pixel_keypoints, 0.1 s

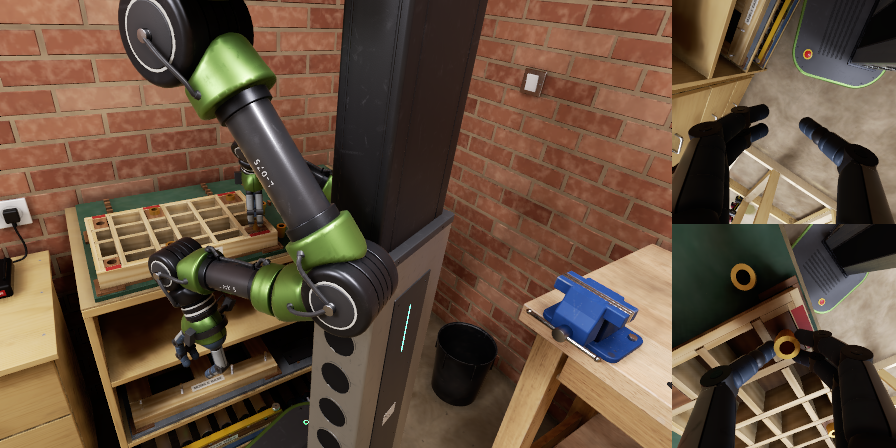R -216 -14 1152, -3 91 42, 21 42 -89, 15, tips 0 -15 145, 12 19 146, -12 15 145. L -269 278 851, -24 79 57, 83 47 -29, 32, tips 0 25 145, 12 -24 146, -12 -24 146. Base. Camera 1513, 7 -87 -49

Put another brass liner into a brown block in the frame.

R417421496419483493419489499t500498500i500501501m500502500 L369648500374718500355696500t500500500i500500500m500500500 B500500500
